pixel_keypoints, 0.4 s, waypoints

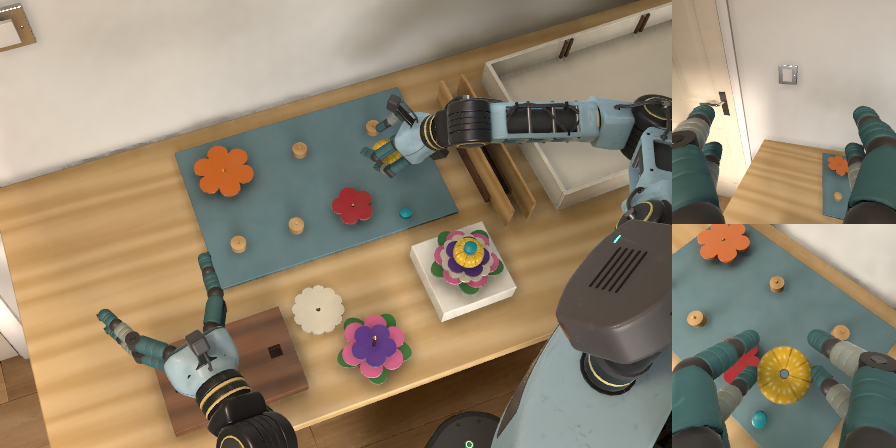R 80 -137 1587, -58 9 81, 46 -78 42, 39, tips 19 -28 131, 19 28 131, -19 31 132, -19 -31 131. L -209 88 1079, -56 -71 43, 83 -48 29, 112, tips 19 66 131, 19 -66 131, -19 -66 131, -19 66 131. Base. Camera 1476, 3 -46 -89

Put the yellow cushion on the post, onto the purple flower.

R591433468539492460543444464t500500500i500501500m500485497r500515497 L375724500 B500500500
